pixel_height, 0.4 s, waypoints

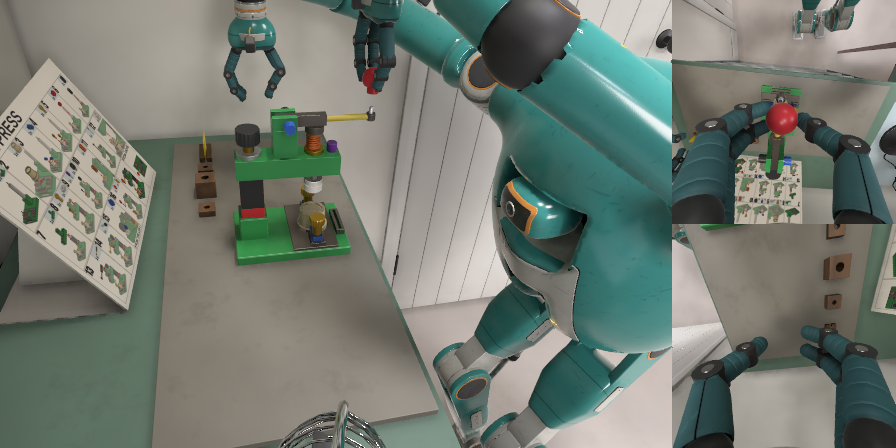R -145 395 956, 1 100 1, -99 1 -14, 36, tips 0 -27 145, 12 26 146, -12 26 146. L 73 276 749, 1 100 1, 27 1 -96, 26, tips 0 21 145, 12 -23 147, -12 -22 146. Base. Camera 599, 3 61 80, 100 -5 0

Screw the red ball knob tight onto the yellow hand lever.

R254090204t500499499i500500500m500499500 L372084306501507500485t500483494i500515495m500514496
